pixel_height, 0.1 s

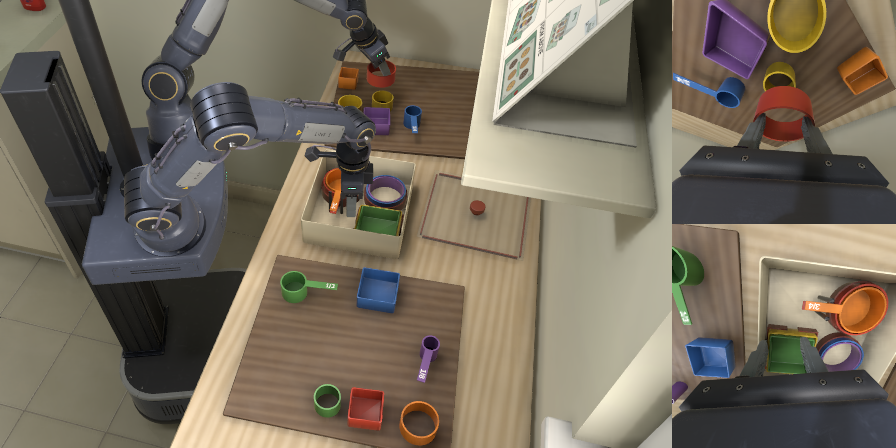R 36 1020 937, 0 100 0, 2 0 100, 46. L 129 1009 1434, 38 90 20, -47 0 89, 52. Base. Camera 1143, 0 76 65, 100 0 0

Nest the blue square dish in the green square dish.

R358219118500506500500 L382080134500507500503 B500500500
